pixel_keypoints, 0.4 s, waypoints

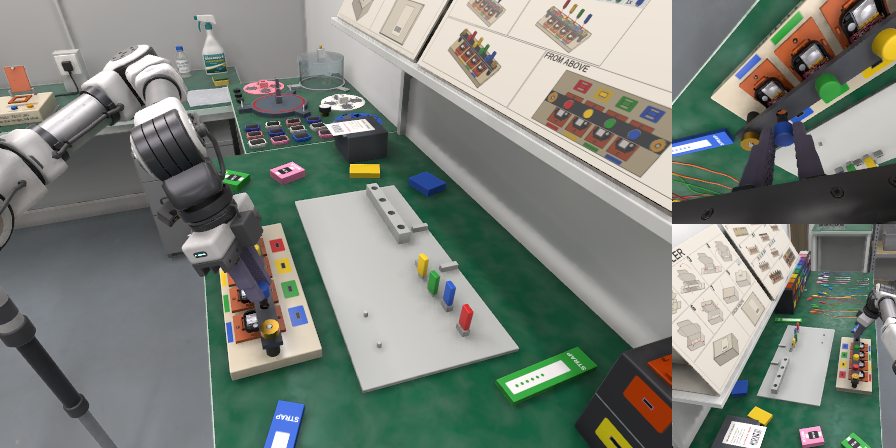R -110 87 571, 35 79 50, 20 -59 78, 20. Base. Camera 506, -2 -80 -59

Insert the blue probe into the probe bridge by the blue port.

R381500514419613516428586509 B499500500
